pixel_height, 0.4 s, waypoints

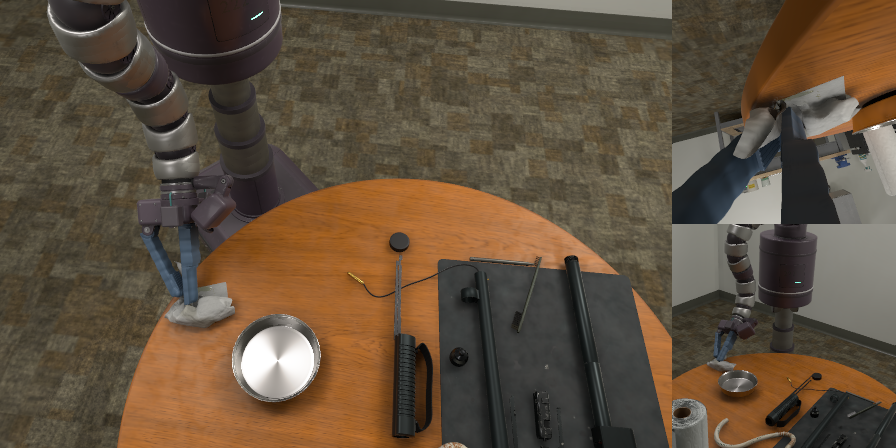R -266 851 355, 6 59 -80, 99 -13 -2, 2. Camera 873, 1 86 52, 100 -1 0

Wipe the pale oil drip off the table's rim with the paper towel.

R193312020499498501498
